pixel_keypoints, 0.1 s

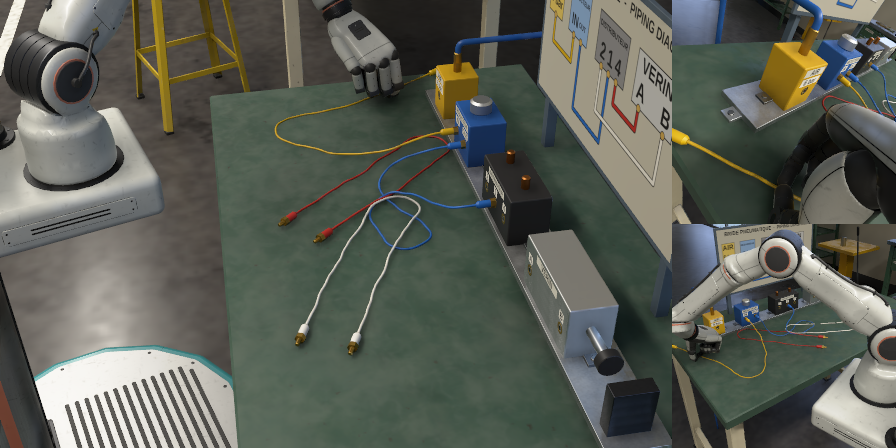R 103 -276 1978, 20 73 66, 56 47 -69, 0, tips 24 56 154, 27 74 157, 9 62 97, -14 57 86, -30 57 78. Base. Camera 1778, -4 -81 -58

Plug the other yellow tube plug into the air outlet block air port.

R536237499t501504499i501495498m500500496r500501496l500501497 B500500500
